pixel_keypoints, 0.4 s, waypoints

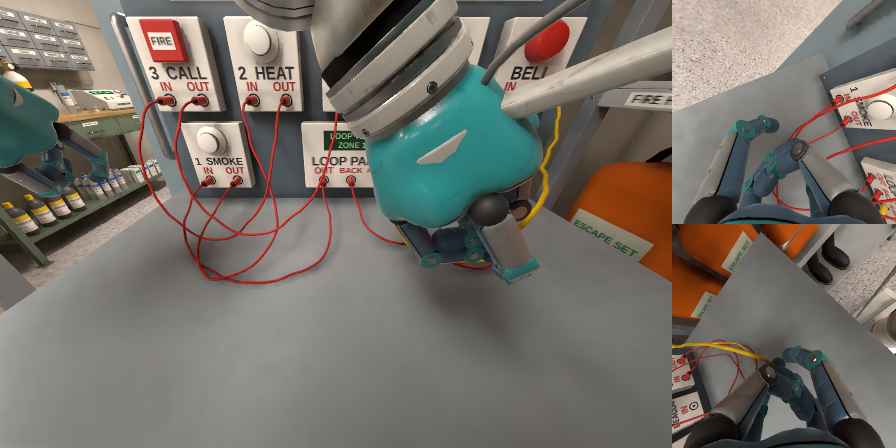R 116 23 162, 63 66 41, -77 53 34, 0, tips 0 24 80, 7 0 123, 0 -5 96, -8 0 124. L -326 -60 281, -23 35 91, -29 -92 28, 0, tips 0 -24 80, 17 0 124, 0 5 96, -17 0 124. Base. Head 0 32. Camera 246, 0 -85 -53

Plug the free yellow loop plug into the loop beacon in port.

R613466541695626526667642525t500500504i500500500m500494490r501500499 L126301498t500501504i500500500m500507488r500500500 B500500500
